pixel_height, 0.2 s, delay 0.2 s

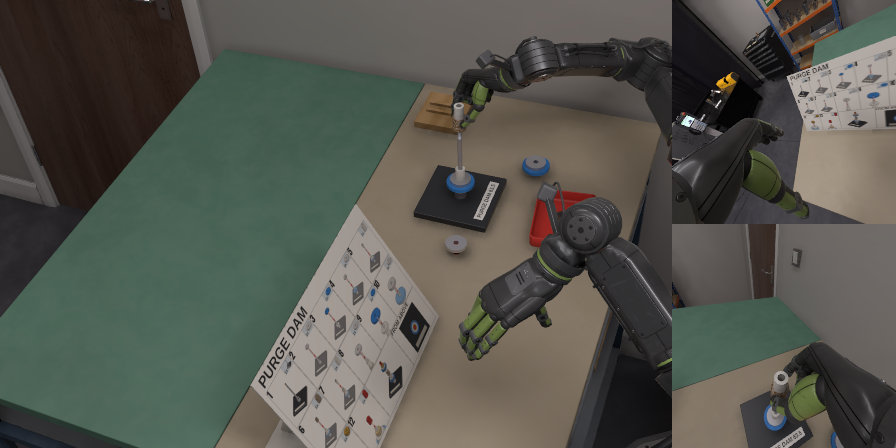R 123 1224 1512, -46 87 -19, -37 0 93, 13, tips 16 26 124, 16 63 126, 7 45 63, -10 43 56, -22 42 51. L 131 1095 861, 0 100 0, 98 0 21, 96, tips 15 12 123, 21 -106 124, 4 -106 125, -13 -107 122, -28 -104 102. Base. Camera 1459, -7 70 71, 99 10 0

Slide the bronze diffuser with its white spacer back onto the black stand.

R459122217500500500487t502512497i502487496m500500500r500500500l500500500 L505329364 B500500500
